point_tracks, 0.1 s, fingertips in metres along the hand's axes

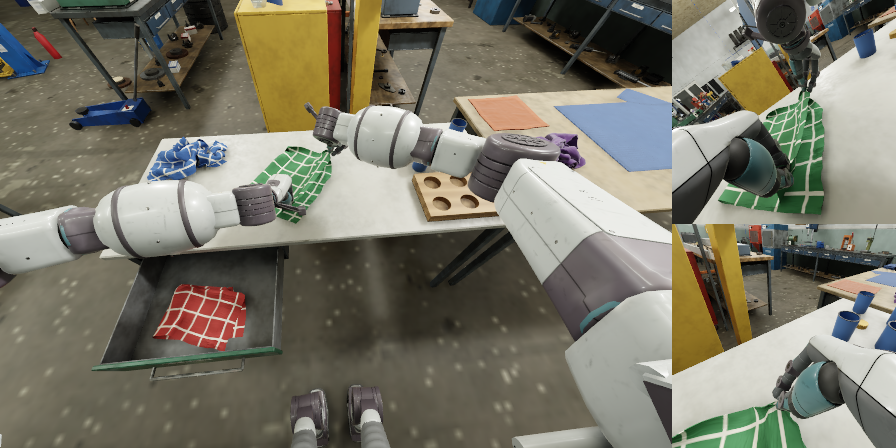R -17 -296 890, -35 24 91, 78 -47 42, 0, tips 22 55 153, 33 66 155, 6 61 155. L -159 -67 742, 0 38 93, 2 93 -38, 0, tips 23 -53 153, 29 -68 156, 6 -62 154. Base. Camera 1444, 0 -55 -84
0: (342.1, 129.8, 0.782)
1: (328.7, 149.3, 0.886)
2: (332.6, 147.7, 0.894)
3 thumb: (0.022, 0.055, 0.153)
4 index: (0.033, 0.066, 0.155)
5 middle: (0.006, 0.061, 0.155)
10: (278.6, 183.1, 0.631)
11: (286.7, 205.5, 0.739)
12: (287.1, 200.1, 0.746)
13 thumb: (0.023, -0.053, 0.153)
14 index: (0.029, -0.068, 0.156)
15 middle: (0.006, -0.062, 0.154)
base: (0.000, 0.000, 0.000)

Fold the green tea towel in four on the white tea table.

0: (345.1, 134.5, 0.794)
1: (331.5, 153.5, 0.898)
2: (335.4, 151.9, 0.907)
3 thumb: (0.025, 0.085, 0.140)
4 index: (0.029, 0.048, 0.146)
5 middle: (0.007, 0.051, 0.149)
10: (282.5, 188.4, 0.645)
11: (290.0, 210.0, 0.752)
12: (290.4, 204.7, 0.760)
13 thumb: (0.025, -0.082, 0.139)
14 index: (0.029, -0.041, 0.145)
15 middle: (0.007, -0.053, 0.150)
